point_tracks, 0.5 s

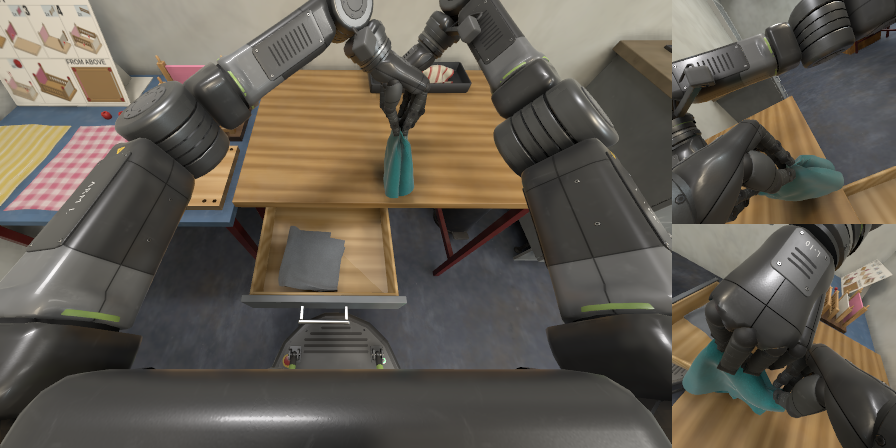R 146 -261 546, 10 64 76, -99 3 11, 0, tips 16 37 124, 23 50 126, 4 49 125, -13 47 122, -28 49 110. L 141 -199 467, 13 65 75, -99 12 8, 0, tips 14 -34 125, 22 -48 125, 4 -50 126, -13 -47 121, -28 -48 109. Base. Head 0 54. Camera 1289, 0 -49 -87
0: (401.0, 56.4, 0.455)
1: (399.1, 115.6, 0.544)
2: (390.7, 116.2, 0.547)
3: (0.016, 0.037, 0.124)
4: (0.023, 0.050, 0.126)
5: (0.004, 0.049, 0.125)
6: (-0.013, 0.047, 0.122)
7: (-0.028, 0.049, 0.110)
10: (409.3, 58.8, 0.377)
11: (397.9, 128.3, 0.468)
12: (407.6, 126.9, 0.466)
13: (0.014, -0.034, 0.125)
14: (0.022, -0.048, 0.125)
15: (0.004, -0.050, 0.126)
16: (-0.013, -0.047, 0.121)
17: (-0.028, -0.048, 0.109)
base: (0.000, 0.000, 0.000)
head: (0.000, 0.949)

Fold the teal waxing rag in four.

0: (371.1, 74.1, 0.481)
1: (377.4, 126.0, 0.572)
2: (369.5, 127.1, 0.576)
3: (0.017, 0.052, 0.119)
4: (0.021, 0.040, 0.122)
5: (0.005, 0.045, 0.124)
6: (-0.013, 0.048, 0.122)
10: (372.7, 84.9, 0.408)
11: (372.8, 143.7, 0.501)
12: (381.8, 141.8, 0.498)
13: (0.016, -0.053, 0.119)
14: (0.020, -0.040, 0.122)
15: (0.004, -0.045, 0.124)
16: (-0.012, -0.047, 0.121)
17: (-0.028, -0.049, 0.109)
